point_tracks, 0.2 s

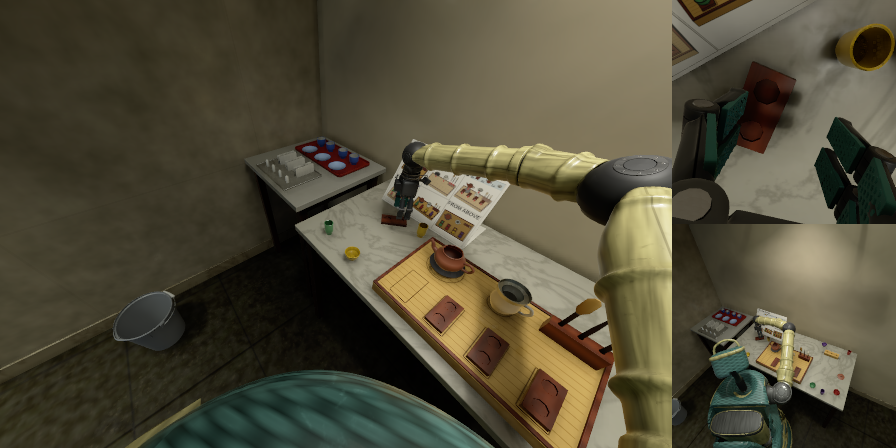R 267 -58 905, -1 75 66, -9 66 -75, 72. Base. Camera 654, 0 -74 -67
0: (407.4, 182.8, 0.826)
1: (399.5, 202.0, 0.940)
2: (402.5, 215.8, 0.871)
base: (0.000, 0.000, 0.000)

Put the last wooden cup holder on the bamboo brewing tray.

0: (401.6, 184.9, 0.858)
1: (395.6, 202.8, 0.972)
2: (396.1, 216.4, 0.905)
